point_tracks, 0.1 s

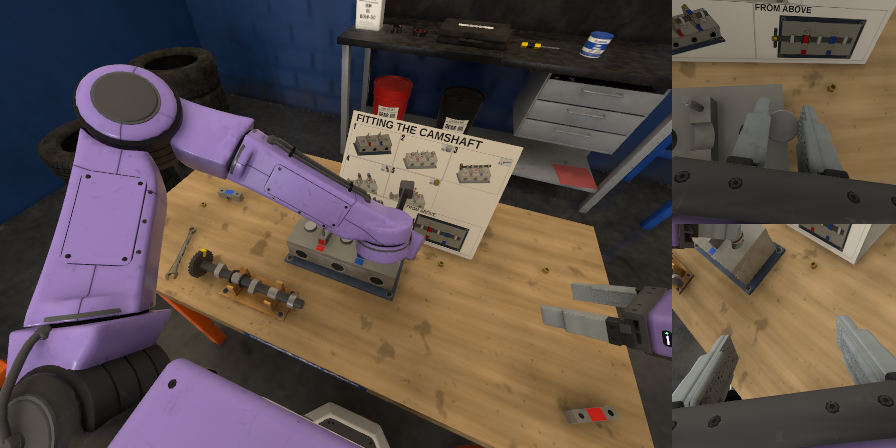R 362 124 415, -47 6 88, 85 -22 47, 94. L 149 34 589, 38 10 92, 81 44 -38, 28. Base. Head 22 50. Camera 617, 0 -65 -76
0: (694.8, 323.8, 0.310)
1: (549.7, 316.4, 0.388)
2: (582.2, 290.2, 0.442)
10: (392.5, 235.6, 0.479)
11: (412.2, 243.6, 0.580)
12: (392.4, 233.5, 0.598)
base: (0.000, 0.000, 0.000)
head: (0.375, 0.869)

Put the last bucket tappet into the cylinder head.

0: (685.7, 319.0, 0.324)
1: (550.1, 300.3, 0.430)
2: (605.6, 295.9, 0.452)
10: (378.0, 239.2, 0.497)
11: (392.5, 242.2, 0.605)
12: (384.4, 238.3, 0.612)
